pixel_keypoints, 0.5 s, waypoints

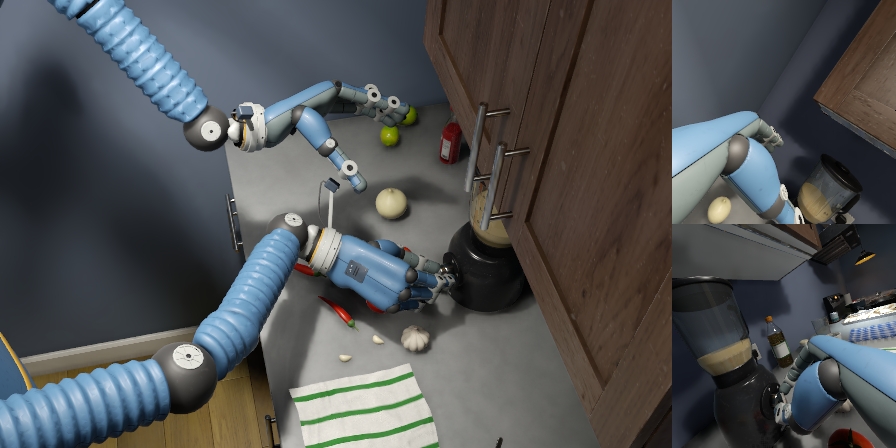R 203 99 1656, 79 10 61, 48 52 -70, 5, tips 25 53 196, 30 99 200, 11 70 110, -18 65 97. L 76 -147 1538, 85 52 7, -43 78 -45, 154, tips 27 18 196, 37 -167 198, 7 -168 200, -22 -168 194. Camera 2362, 0 -62 -78

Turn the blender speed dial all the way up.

R564582492599567498604579504t504512497i502486496m500500493r500502494 L485329500520433501559330500t500500500i500500500m500499500r500500500
